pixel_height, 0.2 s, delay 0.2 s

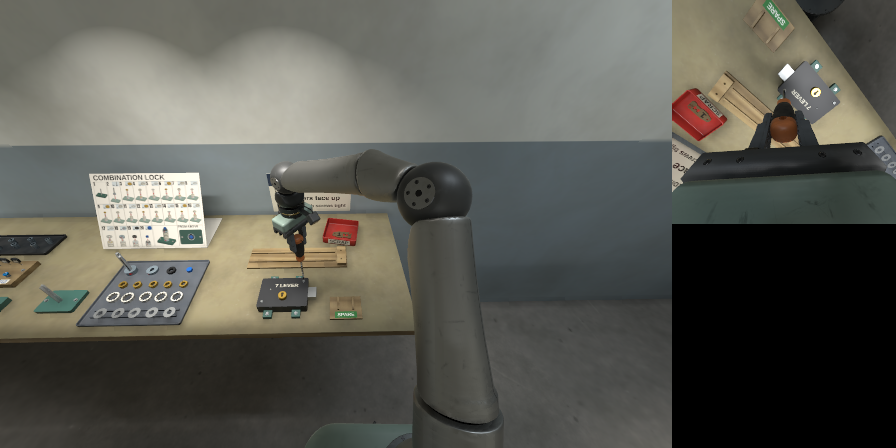R -113 533 527, 3 100 -1, -62 1 -78, 31. Camera 749, 0 65 76, 100 0 0

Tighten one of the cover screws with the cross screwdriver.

R297244217499390500491
